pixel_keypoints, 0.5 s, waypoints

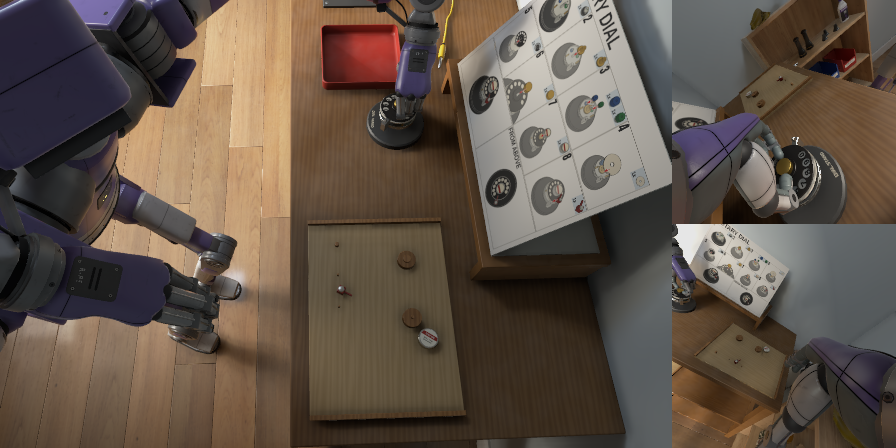R -199 84 536, -2 40 92, 100 5 0, 96, tips 15 -12 123, 21 106 124, 4 106 125, -13 107 122. L 133 -240 984, -2 39 92, 10 -92 39, 12, tips 17 -27 107, 18 -66 108, 7 -43 74, -10 -40 66. Base. Camera 1732, 2 -40 -92

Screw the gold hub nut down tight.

R279562501t500500500 L573261502556314500570330503t500500500i500500500m500500500r500500500 B500500500
